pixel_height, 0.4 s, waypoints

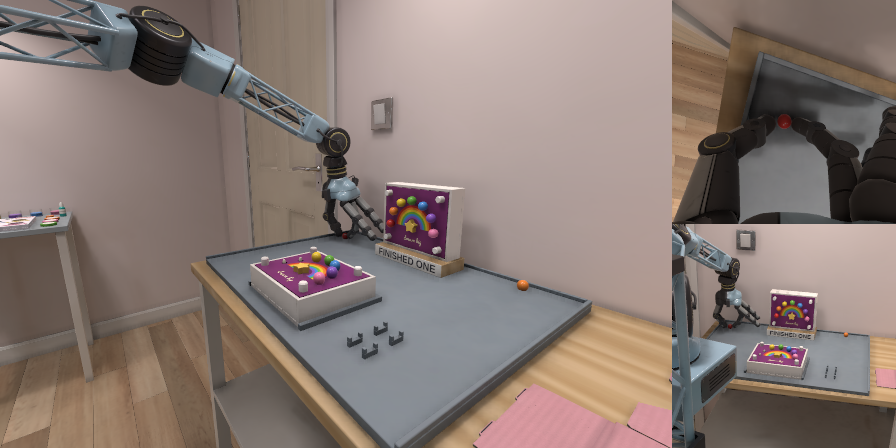R 25 240 977, 12 98 12, 78 -2 -63, 21, tips 0 -24 176, 30 124 157, 0 20 178, -30 125 157. Camera 280, 0 22 98, 100 1 0

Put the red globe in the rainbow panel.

R344231038500500500479t500504500i500500500m500493500r500500501
